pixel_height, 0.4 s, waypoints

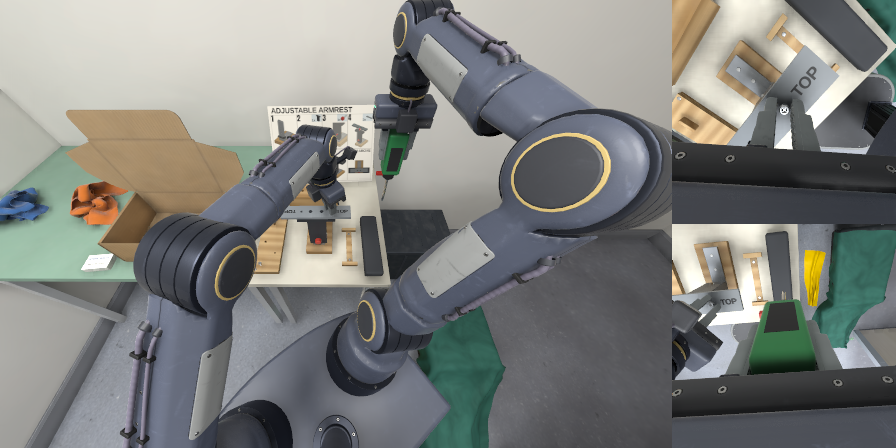R 131 330 447, 0 100 -1, 100 0 0, 42. L -16 500 429, 11 99 9, 56 1 -83, 14. Base. Camera 696, 0 80 60, 100 0 0

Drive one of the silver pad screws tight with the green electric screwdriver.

R392152368500500500489 L329207198499500500515 B500500500
